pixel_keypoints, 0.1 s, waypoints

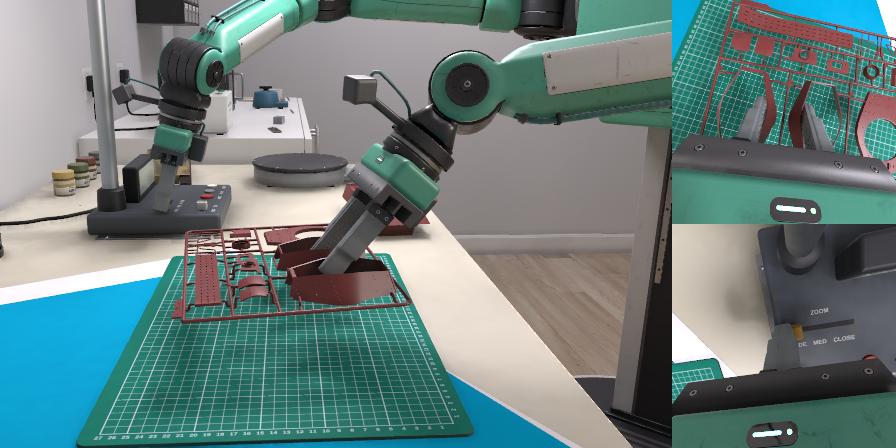R -263 -33 1020, -27 93 24, -7 -26 96, 0. L -7 33 668, -64 77 7, -21 -26 94, 42. Camera 293, 1 -96 -26

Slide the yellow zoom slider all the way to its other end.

R345348522328463520331458523 L568409501486536498498562505
